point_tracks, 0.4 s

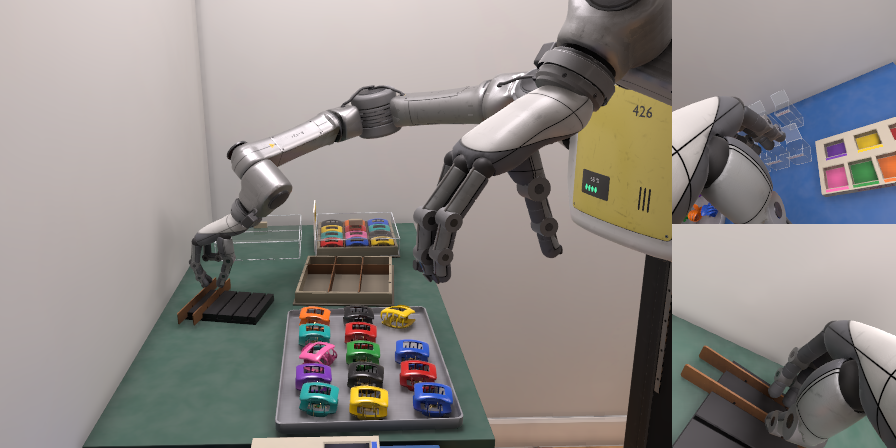R -250 114 1367, -5 95 31, -97 -12 21, 13, tips 16 36 134, 26 65 135, 7 65 135, -11 43 72. L 137 24 599, 2 96 29, 94 -12 32, 104, tips 9 10 133, 25 -112 135, 7 -113 135, -11 -113 131. Base. Camera 566, -2 -96 -29
0: (211.7, 223.0, 1.330)
1: (219.9, 279.8, 1.364)
2: (204.9, 277.6, 1.371)
3: (0.016, 0.036, 0.134)
4: (0.026, 0.065, 0.135)
5: (0.007, 0.065, 0.135)
6: (-0.011, 0.043, 0.072)
10: (494.2, 114.8, 0.564)
11: (546.0, 240.4, 0.619)
12: (426.3, 259.2, 0.579)
13: (0.009, 0.010, 0.133)
14: (0.025, -0.112, 0.135)
15: (0.007, -0.113, 0.135)
16: (-0.011, -0.113, 0.131)
base: (0.000, 0.000, 0.000)

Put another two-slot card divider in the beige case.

0: (210.3, 223.2, 1.328)
1: (218.0, 280.3, 1.362)
2: (202.8, 278.2, 1.368)
6: (-0.011, 0.043, 0.071)
10: (494.7, 114.5, 0.564)
11: (546.4, 240.1, 0.619)
12: (426.6, 258.8, 0.579)
